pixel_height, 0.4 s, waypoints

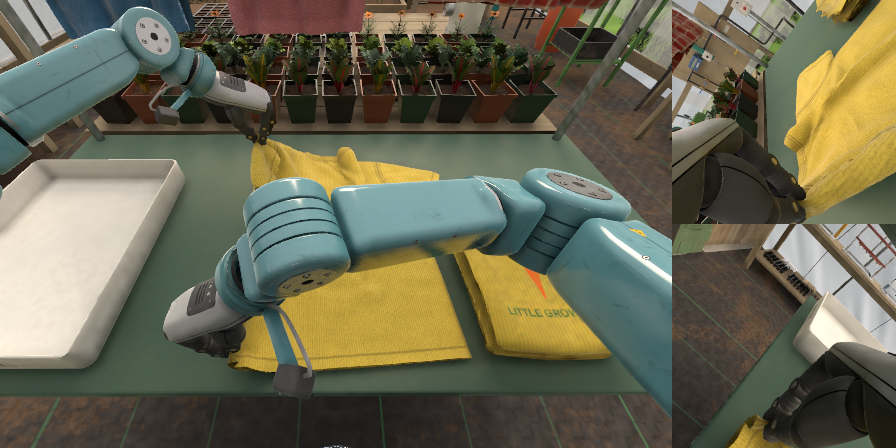R -133 364 111, 1 100 0, -100 1 0, 0, tips 15 42 125, 21 50 126, 2 47 125. L -149 322 493, 2 97 24, -96 8 -27, 0, tips 14 -38 125, 22 -49 125, 5 -49 127. Base. Head 0 50. Camera 435, 0 77 64, 100 0 0

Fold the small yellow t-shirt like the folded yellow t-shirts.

R208350055500500500500t505535483i497477488m503490494 L240149080500500494500t506464482i496522488m500513492 B500500500 E500500
